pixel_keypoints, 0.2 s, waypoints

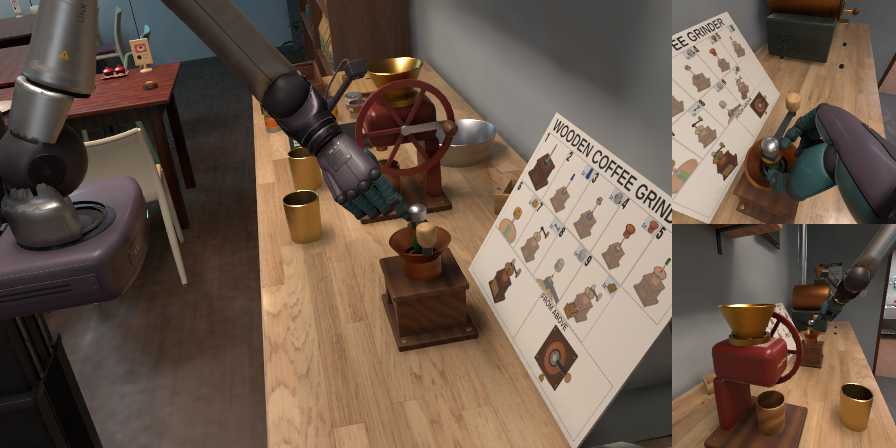R 94 -27 985, 68 60 42, 15 45 -88, 18, tips 15 24 124, 15 71 126, 6 44 74, -10 40 66, -22 39 59. Base. Camera 1555, -12 -88 -47

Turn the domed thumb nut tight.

R516405470569479470575495473t500500500i500498499m500501500r500500500l500500500 B500500500
